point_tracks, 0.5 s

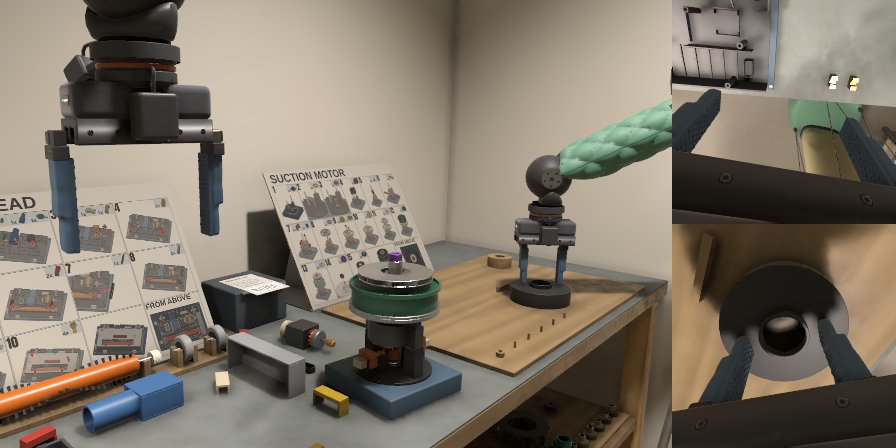R 425 110 1202, -1 98 18, 99 3 -10, 60. L -164 4 499, -1 98 18, 79 -11 61, 110. Base. Camera 1204, 1 -98 -18
0: (544.4, 219.3, 1.179)
1: (520.1, 275.6, 1.206)
2: (560.1, 277.1, 1.197)
10: (136.5, 84.3, 0.477)
11: (213.1, 220.0, 0.538)
12: (62.8, 236.8, 0.459)
base: (0.000, 0.000, 0.000)

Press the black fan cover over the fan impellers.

0: (544.0, 222.2, 1.180)
1: (529.5, 278.8, 1.204)
2: (549.6, 279.5, 1.200)
10: (136.8, 84.1, 0.476)
11: (213.3, 219.9, 0.538)
12: (63.1, 236.6, 0.459)
